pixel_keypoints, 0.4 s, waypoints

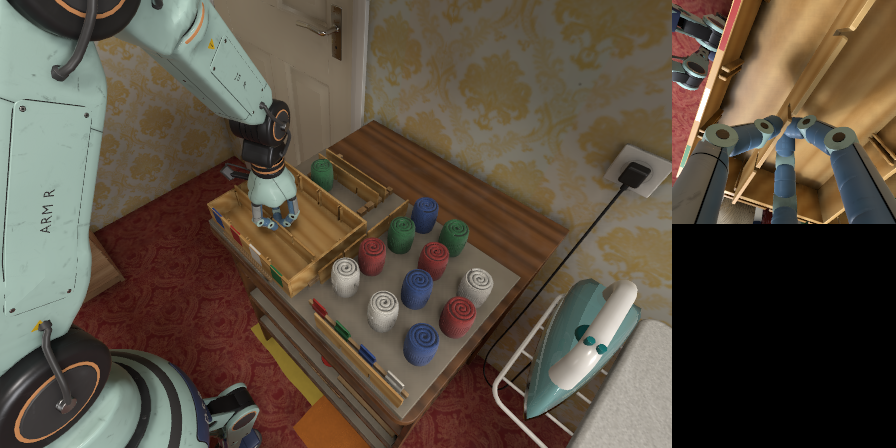R -122 -4 781, -1 64 77, 73 -52 44, 0, tips 0 -9 146, 5 4 146, -5 4 146. Base. Camera 684, -1 -64 -77

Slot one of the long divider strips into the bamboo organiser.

R435442517439506515446499515t500499500i501500500m499500500 B500500500
